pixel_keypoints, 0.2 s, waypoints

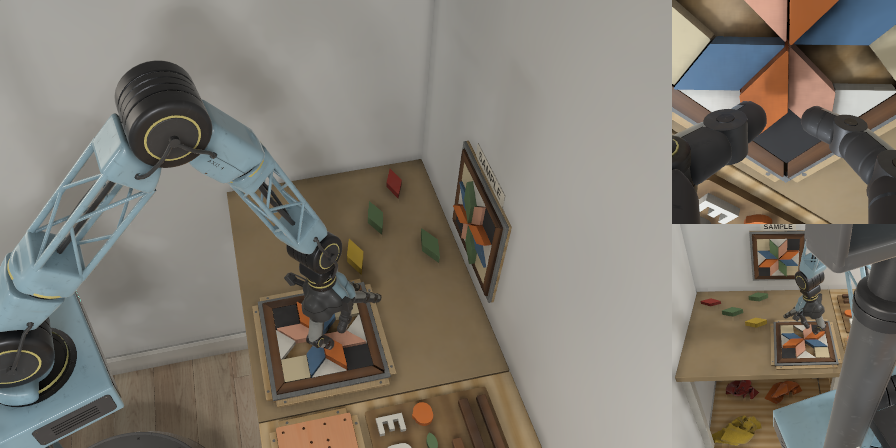R -3 242 1518, 14 71 69, 59 -62 52, 25, tips 0 -25 176, 30 124 157, 0 23 178, -30 124 158. Base. Camera 1376, -4 -65 -76

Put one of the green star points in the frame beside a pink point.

R502561537500623535517605534t500500500i500500500m500500500r500501499 B501500500
